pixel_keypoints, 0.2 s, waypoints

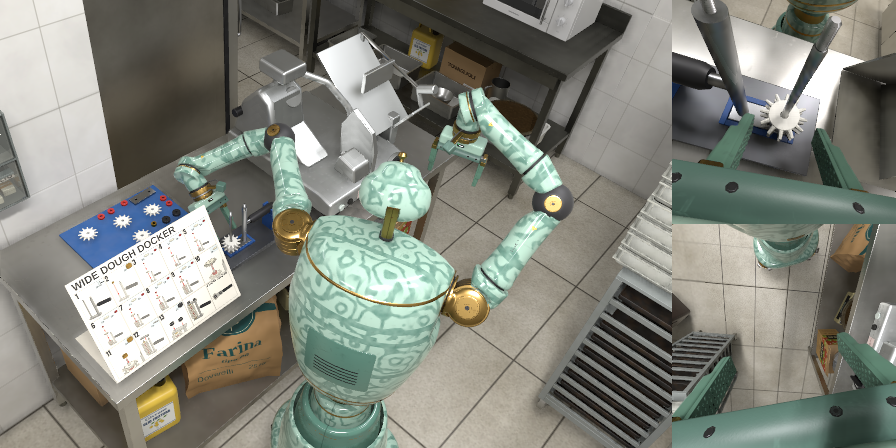R 304 -133 1650, -11 70 71, -91 -36 21, 110. L -342 22 1933, 44 85 27, -60 51 -61, 63. Base. Camera 1498, 11 -70 -71

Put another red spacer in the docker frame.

R627368500 L359446503369507504389487503 B500500500
